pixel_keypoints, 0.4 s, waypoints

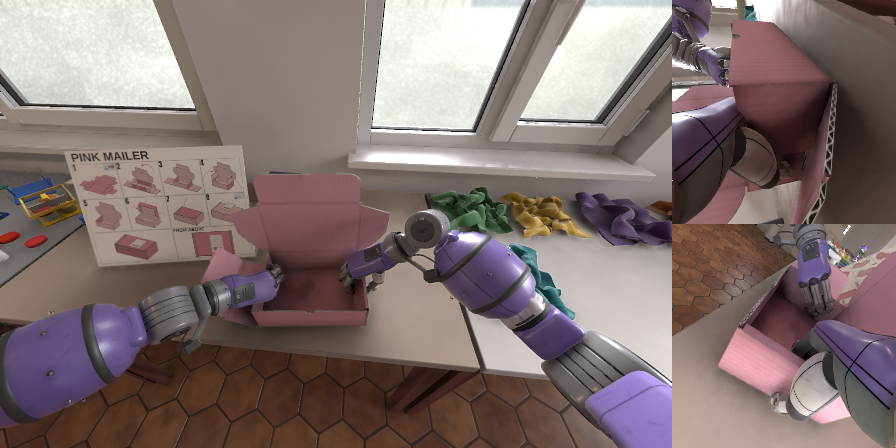R 60 157 537, -3 73 68, -100 -4 0, 21, tips 16 33 123, 21 68 125, 4 69 125, -12 69 121. L -166 134 557, -1 -11 99, -100 5 0, 0, tips 12 -41 123, 21 -52 125, 4 -53 124, -12 -53 121. Base. Head 0 43. Camera 1307, 0 -73 -68

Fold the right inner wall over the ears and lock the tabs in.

R539549499529595499521594496t500509497i500492499m500494499r500499500 L415614511429583509437582509t507470484i498517492m500507497r501505498
